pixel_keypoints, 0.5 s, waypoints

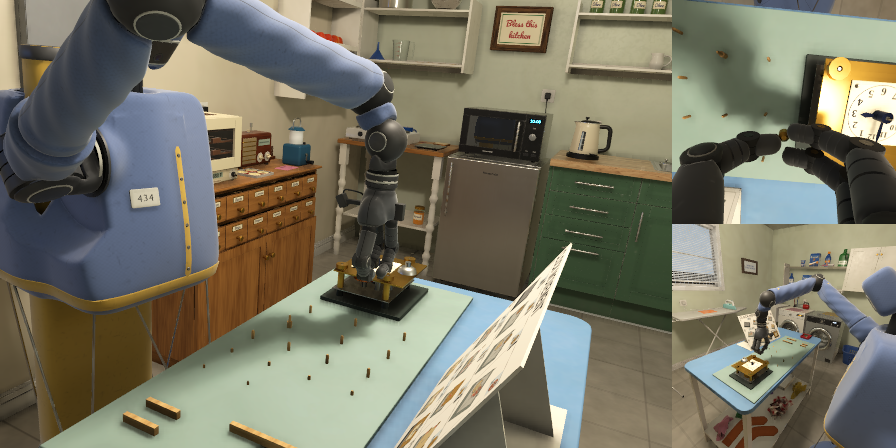R 69 102 1049, -8 96 26, 43 -20 88, 3, tips 0 -15 159, 15 13 160, -15 9 159. Base. Camera 472, 8 -96 -26

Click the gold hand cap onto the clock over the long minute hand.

R550452590542536591545533585t500503498i500497499m500500500 B500500500
